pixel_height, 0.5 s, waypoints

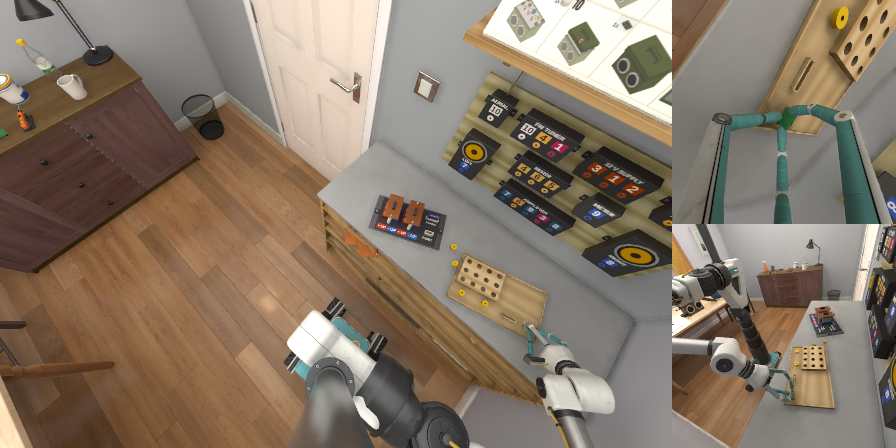R 680 1008 38, 22 82 52, 43 -56 70, 19, tips 0 -11 196, 18 5 198, -17 6 198. Base. Camera 1045, 0 91 41, 100 1 0

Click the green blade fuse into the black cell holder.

R532329045500500500485t500500500i486497496m512497496 B500500500
